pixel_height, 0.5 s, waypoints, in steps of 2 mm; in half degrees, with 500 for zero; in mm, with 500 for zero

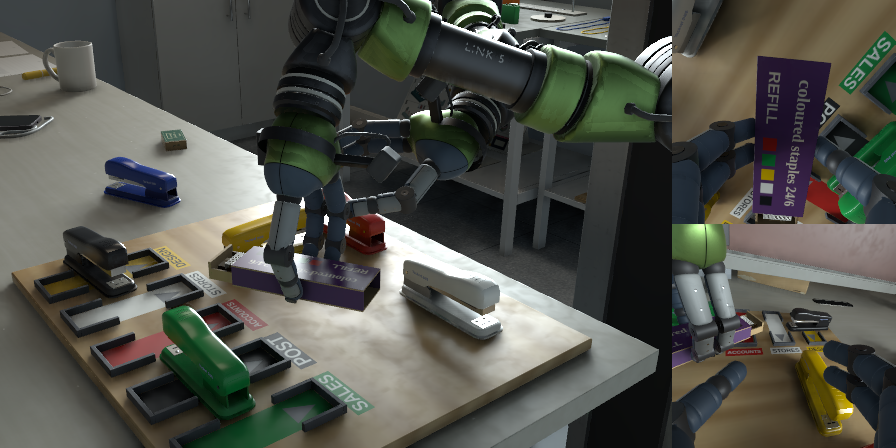R 7 291 771, -92 30 -26, -35 -31 88, 63, tips 0 -40 145, 12 40 147, -12 40 147. L -29 332 650, 0 100 3, -38 3 -92, 41, tips 0 30 145, 12 -28 146, -12 -28 147. Camera 1160, 0 40 92, 100 1 0

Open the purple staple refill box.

R297190432518492443494t500501500i500496500m500496500 L348318399498547499485t500490498i500509498m500509498
